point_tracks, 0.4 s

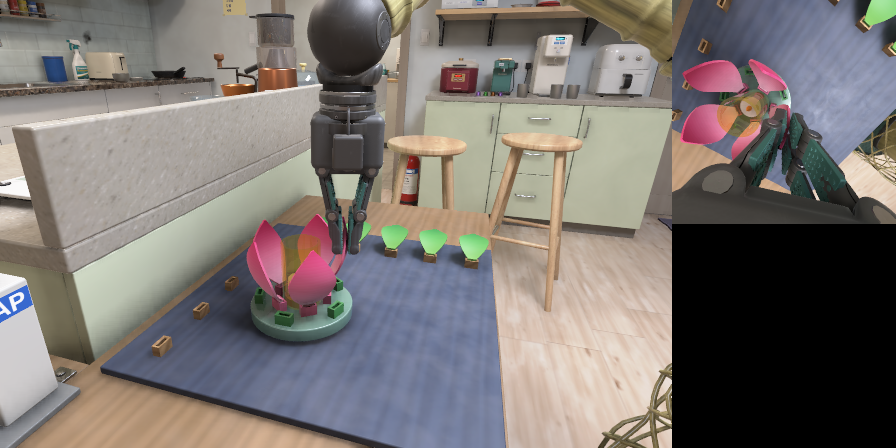R 12 12 521, -1 93 37, 100 1 1, 7. Base. Camera 331, 1 -93 -37
0: (346.0, 136.9, 0.477)
1: (333.4, 232.8, 0.521)
2: (354.9, 232.9, 0.521)
base: (0.000, 0.000, 0.000)

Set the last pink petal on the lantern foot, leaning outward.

0: (347.5, 147.8, 0.482)
1: (333.8, 241.8, 0.526)
2: (356.0, 242.2, 0.526)
